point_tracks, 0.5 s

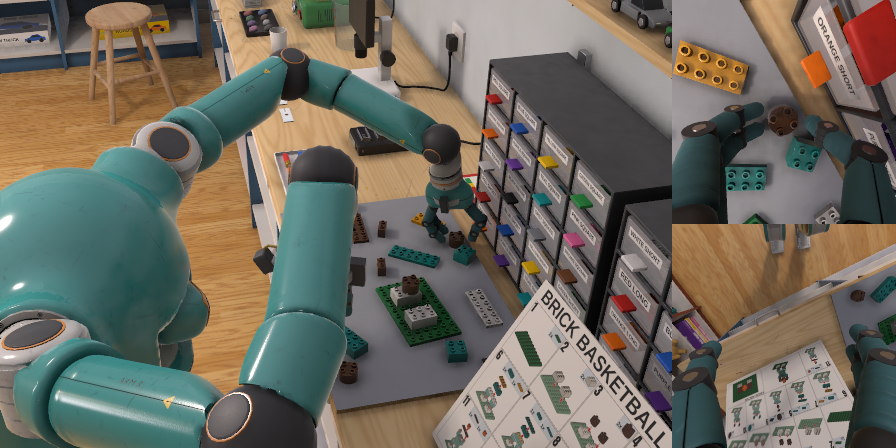R -11 146 985, 1 82 57, 18 -56 81, 126, tips 0 -75 146, 12 74 147, -12 74 147. L 236 19 1593, 23 68 70, 92 9 -39, 41, tips 0 30 146, 12 -28 147, -12 -28 147. Base. Camera 955, -1 -82 -57
0: (324.2, 265.0, 0.917)
1: (313.8, 387.3, 0.927)
2: (336.5, 304.4, 1.044)
3: (0.000, -0.075, 0.146)
4: (0.012, 0.074, 0.147)
5: (-0.012, 0.074, 0.147)
10: (447.8, 189.2, 1.509)
11: (471.2, 234.1, 1.581)
12: (440.6, 231.1, 1.605)
13: (0.000, 0.030, 0.146)
14: (0.012, -0.028, 0.147)
15: (-0.012, -0.028, 0.147)
base: (0.000, 0.000, 0.000)

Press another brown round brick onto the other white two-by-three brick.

0: (324.2, 265.0, 0.917)
1: (313.7, 387.3, 0.927)
2: (336.5, 304.4, 1.044)
10: (447.5, 190.9, 1.511)
11: (464.8, 234.9, 1.588)
12: (446.3, 233.1, 1.602)
13: (0.000, 0.017, 0.146)
14: (0.012, -0.015, 0.147)
15: (-0.012, -0.016, 0.146)
